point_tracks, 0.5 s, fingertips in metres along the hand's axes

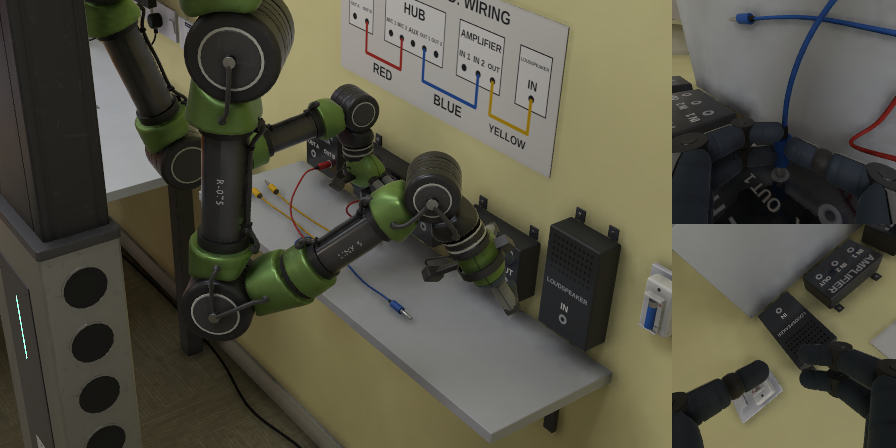R 247 74 1494, 46 27 85, -27 -86 43, 23, tips 0 -21 129, 12 19 131, -12 19 131. L 108 0 1986, 46 89 -5, -40 26 88, 3, tips 0 9 126, 12 -9 130, -12 -12 132. Base. Camera 1070, 1 -86 -50
0: (478.1, 254.0, 1.393)
1: (511.7, 287.9, 1.485)
2: (501.4, 261.5, 1.503)
3 thumb: (0.000, -0.021, 0.129)
4 index: (0.012, 0.019, 0.131)
5 middle: (-0.012, 0.019, 0.131)
10: (362.5, 167.4, 1.992)
11: (388.8, 224.3, 1.996)
12: (394.1, 221.2, 1.976)
13 thumb: (0.000, 0.009, 0.126)
14 index: (0.012, -0.009, 0.130)
15 middle: (-0.012, -0.012, 0.132)
base: (0.000, 0.000, 0.000)

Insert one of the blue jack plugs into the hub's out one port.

0: (478.6, 254.0, 1.393)
1: (512.1, 287.9, 1.486)
2: (501.8, 261.4, 1.504)
4 index: (0.012, 0.020, 0.131)
5 middle: (-0.012, 0.020, 0.131)
10: (362.6, 166.3, 1.993)
11: (390.5, 222.3, 1.997)
12: (395.2, 219.6, 1.979)
13 thumb: (0.000, -0.011, 0.110)
14 index: (0.012, 0.008, 0.118)
15 middle: (-0.012, 0.009, 0.117)
